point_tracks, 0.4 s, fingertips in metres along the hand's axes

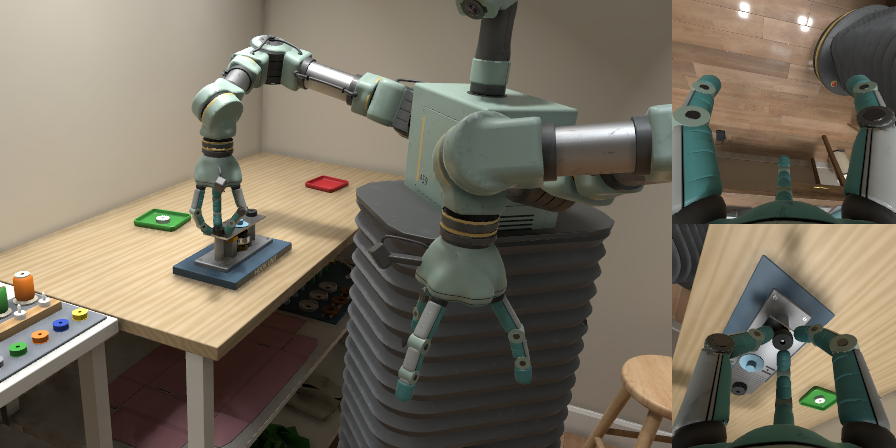R -237 4 1227, -6 93 35, -96 -16 25, 27, tips 0 -22 146, 19 11 146, -18 10 146. L 128 154 694, -6 93 35, -29 -36 89, 142, tips 0 82 147, 71 -41 147, -71 -41 147. Base. Camera 555, 6 -93 -35
0: (216.8, 167.3, 1.184)
1: (227.9, 226.8, 1.221)
2: (206.5, 223.0, 1.233)
3 thumb: (0.000, -0.022, 0.146)
4 index: (0.019, 0.011, 0.146)
5 middle: (-0.018, 0.010, 0.146)
10: (462.0, 262.2, 0.651)
11: (418.5, 322.6, 0.766)
12: (483.9, 402.2, 0.622)
13 thumb: (0.000, 0.082, 0.147)
14 index: (0.071, -0.041, 0.147)
15 middle: (-0.071, -0.041, 0.147)
base: (0.000, 0.000, 0.000)

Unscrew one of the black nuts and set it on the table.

0: (216.7, 167.5, 1.185)
1: (218.1, 229.8, 1.204)
2: (216.8, 220.5, 1.251)
3 thumb: (0.000, -0.024, 0.146)
4 index: (0.021, 0.012, 0.146)
5 middle: (-0.020, 0.012, 0.146)
10: (462.1, 262.0, 0.652)
11: (418.7, 322.4, 0.766)
12: (484.1, 401.9, 0.622)
